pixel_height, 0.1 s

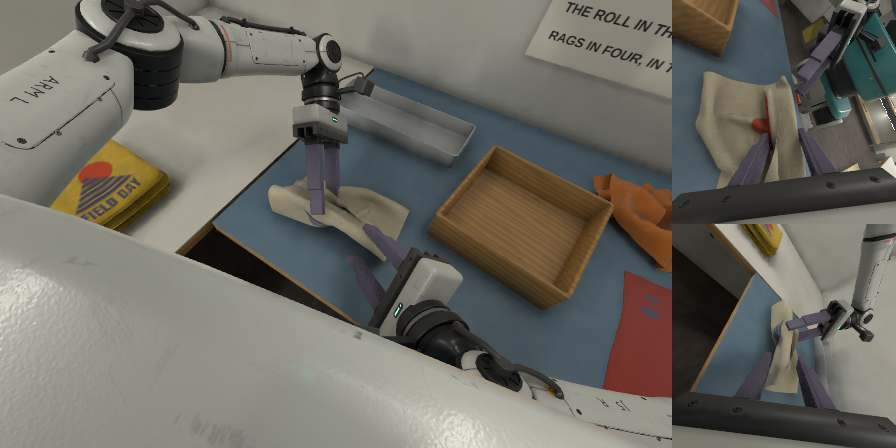R 45 419 218, -30 50 82, 40 -71 58, 47. L -19 451 319, 3 63 -78, -41 -70 -58, 53. Base. Head 22 58. Camera 510, 0 85 53, 100 0 0

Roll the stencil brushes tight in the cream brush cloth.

R369247098498500501503 L325206059501500499498 B500500500
